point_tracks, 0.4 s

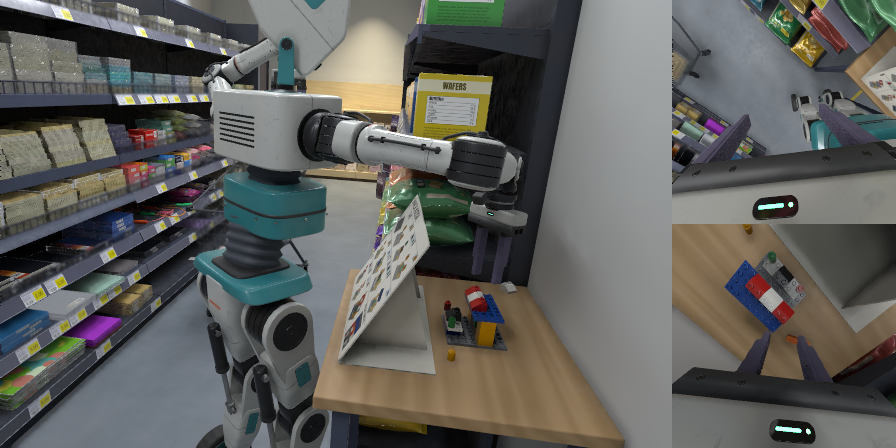R 362 120 1072, -8 96 27, -50 -27 82, 50. L -160 -332 1460, -6 96 28, 65 25 -72, 128. Base. Camera 520, 5 -96 -29
0: (494.2, 225.2, 1.039)
1: (497.1, 278.4, 1.043)
2: (474.5, 267.8, 1.100)
10: (287.1, 83.5, 1.426)
11: (299.5, 123.9, 1.407)
12: (273.8, 119.9, 1.513)
base: (0.000, 0.000, 0.000)

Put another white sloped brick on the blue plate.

0: (495.2, 227.2, 1.071)
1: (502.0, 276.7, 1.090)
2: (472.7, 271.0, 1.115)
10: (287.1, 83.6, 1.426)
11: (299.5, 124.0, 1.407)
12: (273.8, 120.0, 1.513)
